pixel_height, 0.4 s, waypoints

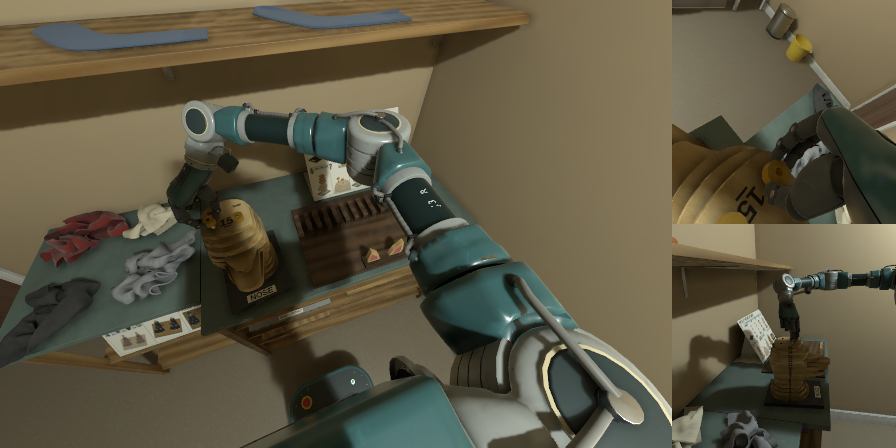R -309 425 330, 1 100 -2, -76 0 -65, 20, tips 15 28 124, 24 63 126, 7 63 125, -10 43 56, -22 42 51. Base. Head -20 53. Camera 717, 0 80 59, 100 0 0

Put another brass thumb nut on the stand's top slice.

R208221281500500500485t501513497i499493498m500495498r500499500l500500500 B500500500 E500500
